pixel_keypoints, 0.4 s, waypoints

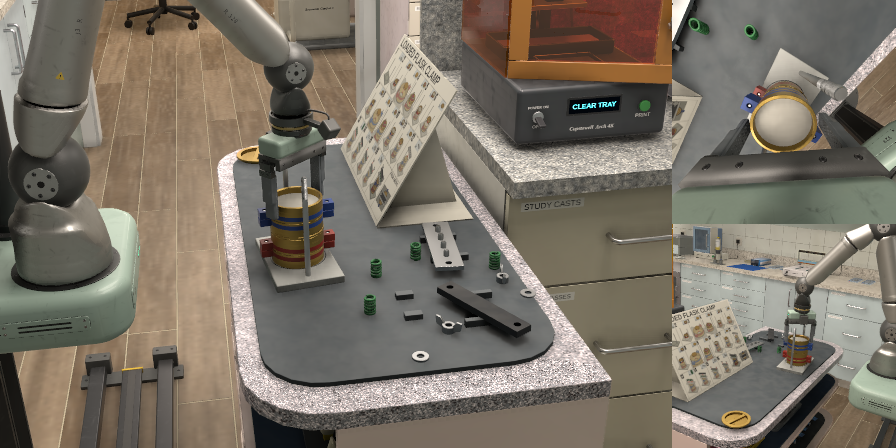R -67 -39 1488, 3 90 44, -65 35 -68, 99. Base. Camera 741, -3 -90 -44

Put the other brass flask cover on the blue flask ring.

R453328498480416498432450498 B500500500
